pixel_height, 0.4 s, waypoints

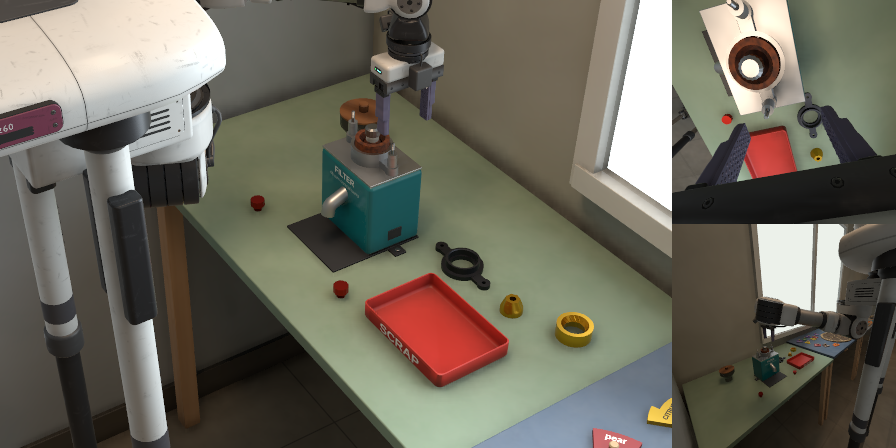R 126 965 1545, 1 100 0, 84 -1 55, 74. Base. Camera 1212, 1 61 79, 100 -2 0

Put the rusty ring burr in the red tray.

R372120220500500501500 B500500500
